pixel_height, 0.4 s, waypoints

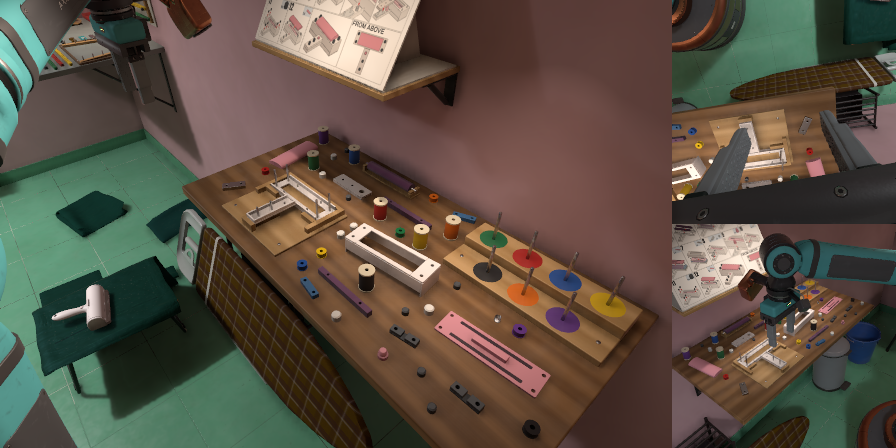R -364 288 747, 0 100 0, -68 0 73, 69. Camera 588, -2 63 78, 100 3 0

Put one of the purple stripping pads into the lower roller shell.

R196136238499446500452
